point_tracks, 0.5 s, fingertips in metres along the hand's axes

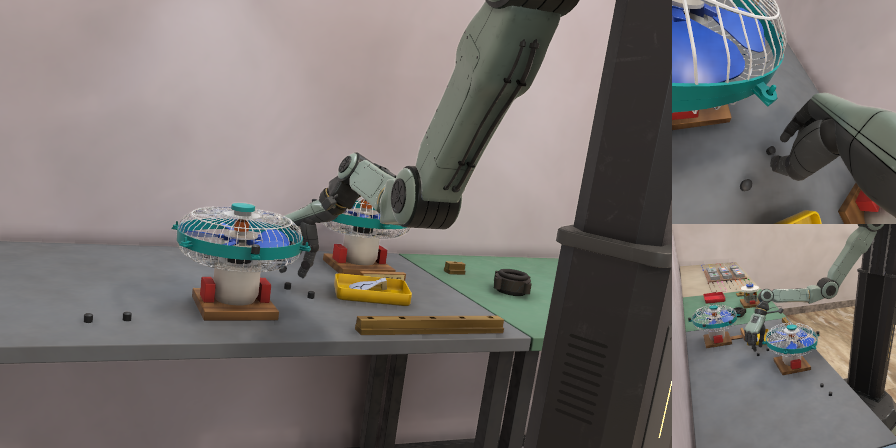R -95 96 1594, -12 97 19, -87 -19 45, 16, tips 20 32 149, 21 81 150, 8 52 89, -13 48 80. Base. Camera 466, 12 -97 -20
0: (297.7, 213.5, 1.571)
1: (298.9, 268.3, 1.586)
2: (285.2, 264.7, 1.602)
3 thumb: (0.020, 0.032, 0.149)
4 index: (0.021, 0.081, 0.150)
5 middle: (0.008, 0.052, 0.089)
6 ring: (-0.013, 0.048, 0.080)
base: (0.000, 0.000, 0.000)

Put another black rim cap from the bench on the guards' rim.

0: (297.0, 214.5, 1.569)
1: (298.3, 269.3, 1.585)
2: (284.4, 265.7, 1.601)
4 index: (0.020, 0.081, 0.150)
5 middle: (0.007, 0.053, 0.089)
6 ring: (-0.013, 0.048, 0.079)
